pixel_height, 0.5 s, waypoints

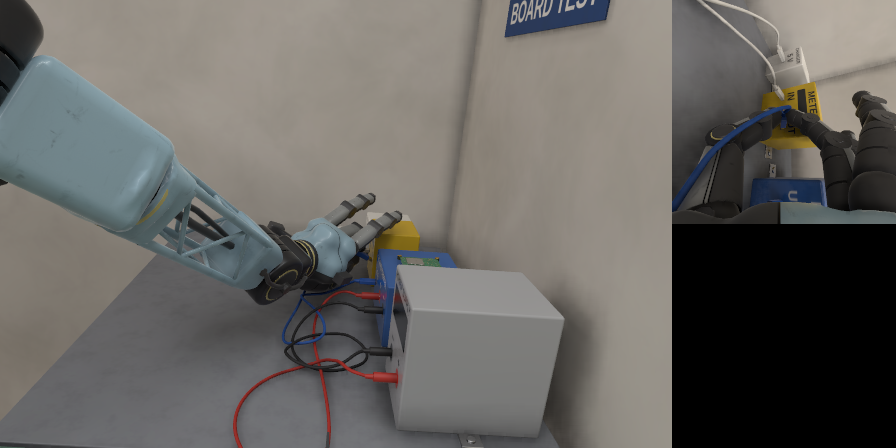R 57 317 877, 50 21 84, 41 -91 -1, 2, tips 0 -14 175, 30 95 177, 0 11 178, -30 95 177. Camera 378, 2 29 96, 100 -7 0

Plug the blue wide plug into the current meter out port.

R354251062496511500498t500512495i500500500m500480491r500500500
